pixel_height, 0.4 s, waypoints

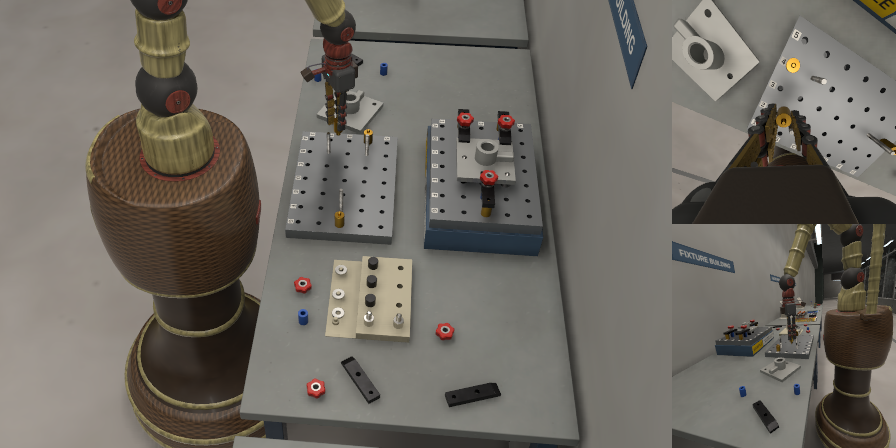R 1 1307 1534, 0 100 -1, 42 -1 -91, 22. Base. Camera 1427, 0 74 67, 100 0 0

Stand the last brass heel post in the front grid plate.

R330122091502500501491 B500500500
